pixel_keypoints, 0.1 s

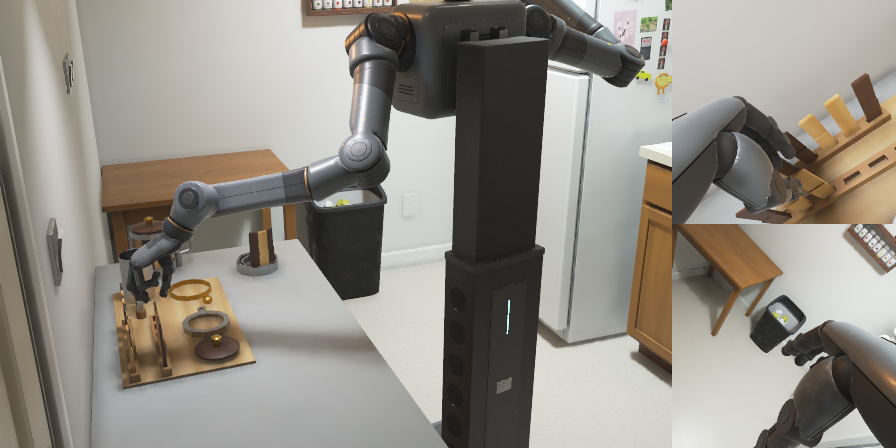R 538 -528 2165, 3 94 34, -49 -28 82, 96, tips 17 -13 122, 29 106 123, 6 107 125, -18 107 121. L -381 142 1496, 3 94 34, 94 -14 30, 20, tips 16 -28 124, 25 -65 125, 6 -65 125, -13 -40 67. Base. Camera 1603, -3 -94 -34

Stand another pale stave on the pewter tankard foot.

R678177500 L311529504327606503311610504t500500500i500500500m500500500r500500499 B500500500
